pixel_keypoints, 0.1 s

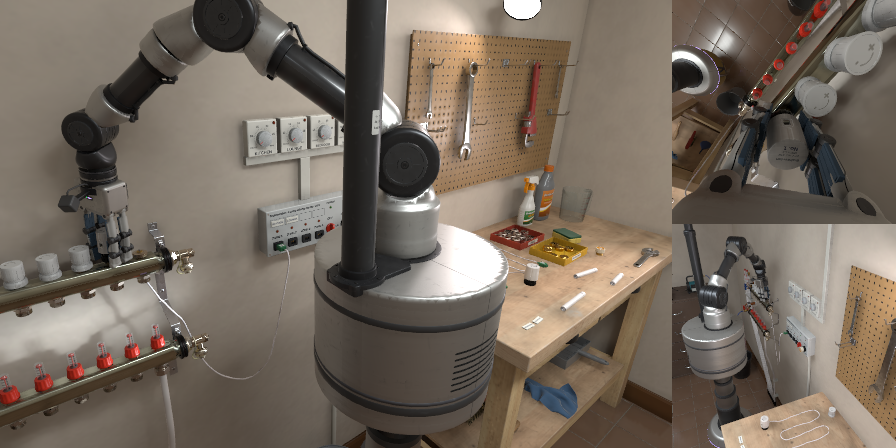R -467 56 899, -10 89 45, -90 -27 35, 41. Camera 689, 2 -93 -36

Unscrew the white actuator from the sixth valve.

R266461497285544503264533496
